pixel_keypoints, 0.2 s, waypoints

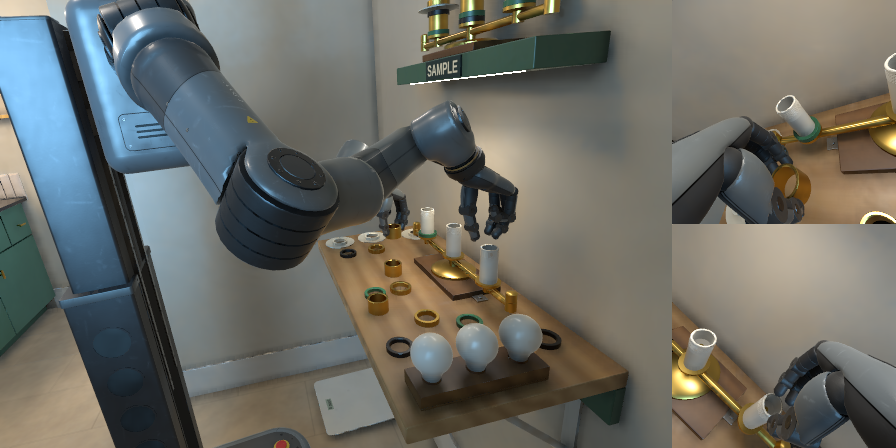R 272 12 689, 8 94 32, 93 -19 31, 21, tips 17 28 124, 25 66 125, 6 65 125, -13 40 67. L 146 8 958, 11 94 33, -72 30 -62, 35, tips 17 -20 124, 26 -71 125, 6 -71 125, -13 -41 57. Base. Camera 421, -9 -94 -33

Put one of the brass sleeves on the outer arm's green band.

R649412500638512501653505499t500500500i500500500m500500499r500500500 L556418490553490498564484483t501492498i500505499m500503499r500498499 B500500500
